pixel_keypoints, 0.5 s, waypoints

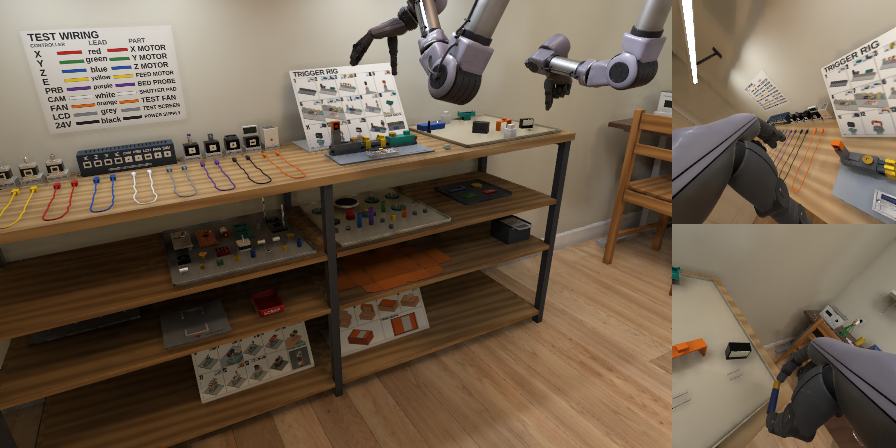R 770 -427 1609, 4 92 40, 63 -33 70, 25, tips 14 18 124, 23 72 126, 5 43 67, -12 41 60, -27 38 54. L 110 -449 1275, -21 89 40, 94 30 -17, 96, tips 15 12 123, 26 -105 124, 5 -106 125, -16 -106 122, -40 -102 103. Base. Camera 1236, -5 -92 -39

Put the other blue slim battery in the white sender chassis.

R717268499711322502713320495t501507499i499494499m500500500r500500500l500500500 L548196500 B500500500
